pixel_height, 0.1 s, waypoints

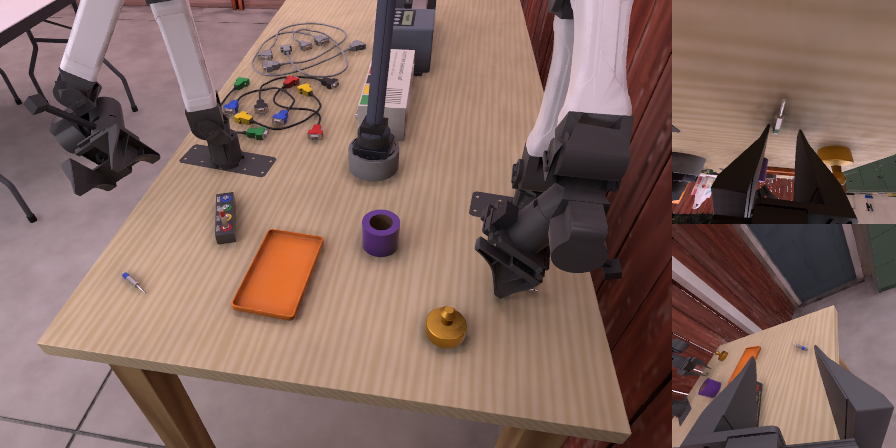R -405 458 609, 32 28 -91, -88 44 -17, 75. L 228 570 461, -48 87 14, -34 -4 -94, 36. Camera 585, -3 69 73, 100 4 0

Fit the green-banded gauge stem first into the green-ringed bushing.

L504278021504500492499
